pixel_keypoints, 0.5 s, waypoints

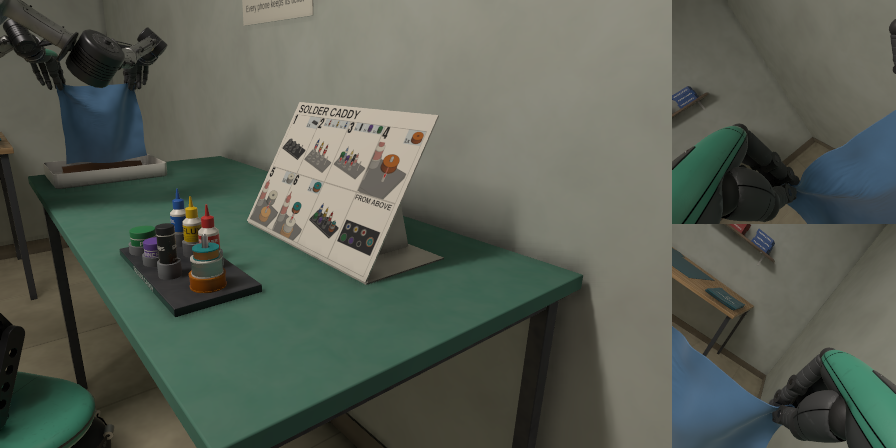R -650 -437 1513, -33 73 59, -53 -66 52, 0, tips 14 46 124, 22 52 126, 2 48 126, -13 47 122, -28 49 109. L -814 -410 1411, -3 70 71, 30 69 -67, 0, tips 14 -44 124, 23 -51 126, 6 -49 126, -13 -47 122, -27 -49 109. Base. Camera 334, 0 -95 -30

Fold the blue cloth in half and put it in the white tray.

R298243502297300501294293504t505533482i496477489m503490495r500501500l500500500 L209238502225299502225294502t505466481i495521490m499512494r500500500l500500500 B500500500
